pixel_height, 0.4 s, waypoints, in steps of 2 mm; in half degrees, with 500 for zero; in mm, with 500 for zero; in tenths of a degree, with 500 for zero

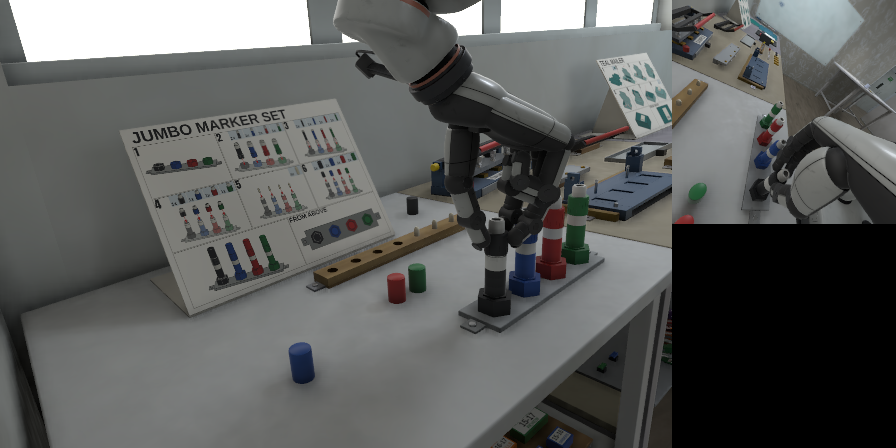R 176 202 521, 1 100 1, 96 -1 26, 17, tips 21 45 176, 34 83 178, 9 83 178, -14 61 80, -31 59 72. Base. Camera 1167, -3 32 95, 100 10 0

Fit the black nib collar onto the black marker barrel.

R496231482499603500485t502519494i498491497m499491497r500500500l501500501 B500500500
